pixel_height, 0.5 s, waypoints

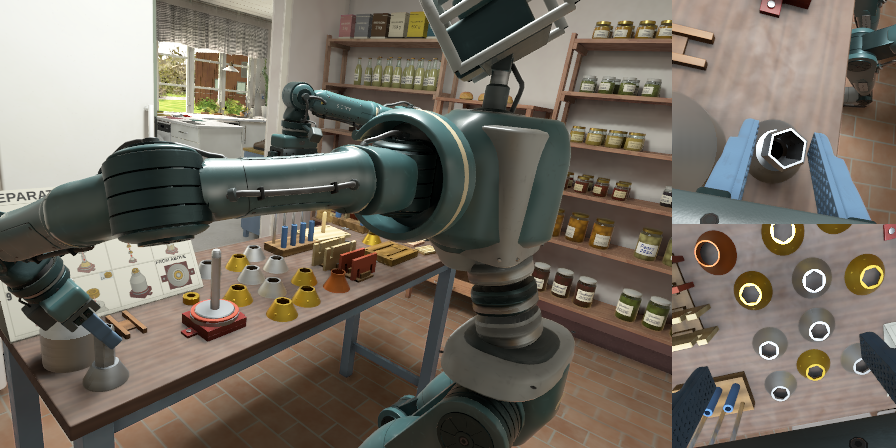R -85 214 1021, 0 100 0, -66 0 -75, 110. L -321 388 598, 39 82 41, 75 -2 -66, 39. Base. Camera 470, 3 28 96, 99 -10 0

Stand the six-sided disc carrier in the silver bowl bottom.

R290185256 L105341065500500500500 B500500500
